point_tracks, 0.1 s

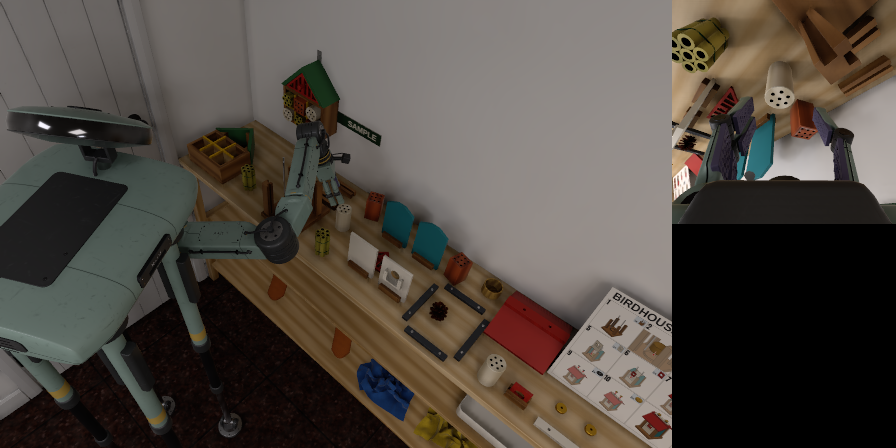R 1 -106 1502, 30 63 71, -2 -74 67, 71. Base. Camera 1187, 6 -68 -73
0: (323.6, 164.3, 1.417)
1: (335.5, 200.7, 1.472)
2: (335.0, 181.3, 1.533)
base: (0.000, 0.000, 0.000)

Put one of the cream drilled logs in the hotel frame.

0: (326.6, 171.3, 1.431)
1: (338.5, 207.2, 1.484)
2: (337.6, 188.1, 1.546)
